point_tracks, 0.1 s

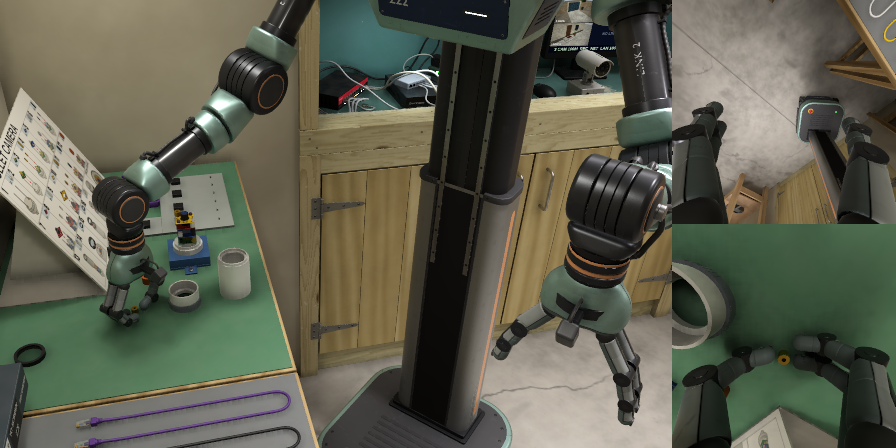R -361 164 1203, -4 85 52, -50 43 -75, 17, tips 0 -18 129, 12 17 131, -12 16 131. L 258 173 750, -3 85 53, -82 -33 48, 126, tips 0 75 145, 12 -74 147, -12 -74 147. Base. Camera 1627, 3 -85 -53
0: (128.6, 258.6, 1.141)
1: (144.1, 307.7, 1.217)
2: (129.4, 318.5, 1.189)
3: (0.000, -0.018, 0.129)
4: (0.012, 0.017, 0.131)
5: (-0.012, 0.016, 0.131)
10: (586.3, 291.8, 0.686)
11: (501.9, 348.5, 0.785)
12: (628.3, 404.8, 0.715)
13: (0.000, 0.075, 0.145)
14: (0.012, -0.074, 0.147)
15: (-0.012, -0.074, 0.147)
base: (0.000, 0.000, 0.000)

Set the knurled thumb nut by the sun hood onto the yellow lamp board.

0: (128.7, 258.7, 1.141)
1: (142.5, 309.1, 1.214)
2: (131.3, 317.3, 1.193)
3: (0.000, -0.013, 0.129)
4: (0.012, 0.012, 0.131)
5: (-0.012, 0.011, 0.131)
10: (586.2, 292.1, 0.686)
11: (501.9, 348.7, 0.785)
12: (628.2, 405.1, 0.715)
